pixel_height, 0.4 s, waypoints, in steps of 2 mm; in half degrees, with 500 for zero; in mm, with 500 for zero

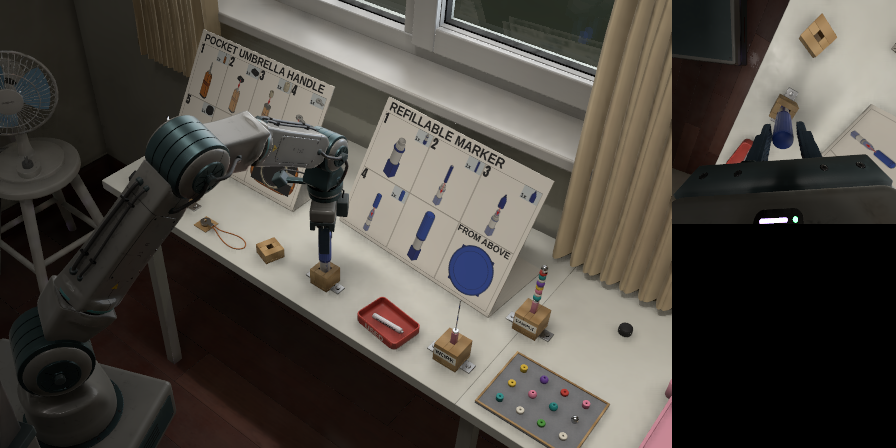R -16 1062 1185, 1 100 0, 10 0 100, 35. Camera 1887, 0 65 76, 100 0 0

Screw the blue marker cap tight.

R325240413500550500487
